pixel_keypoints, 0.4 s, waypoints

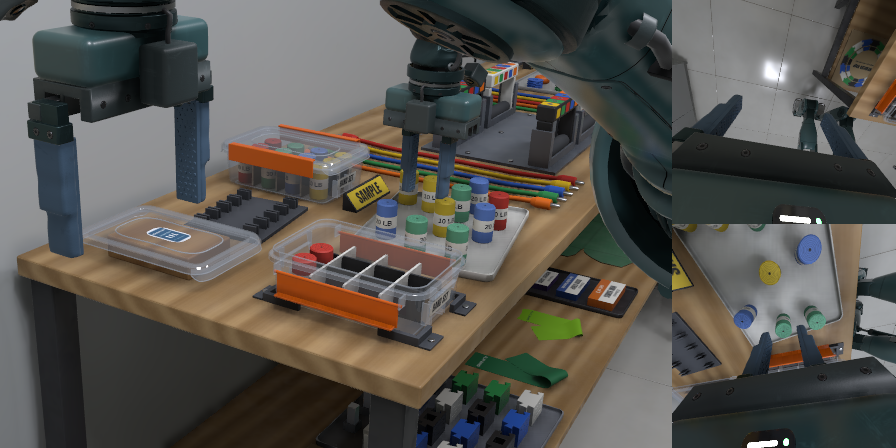R 114 -50 1149, -5 94 35, 86 22 -46, 36. L -135 -11 600, -4 93 36, 50 -30 81, 110. Base. Camera 1213, 4 -93 -36

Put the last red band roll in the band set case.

R673294585641416582685429581 B500500500
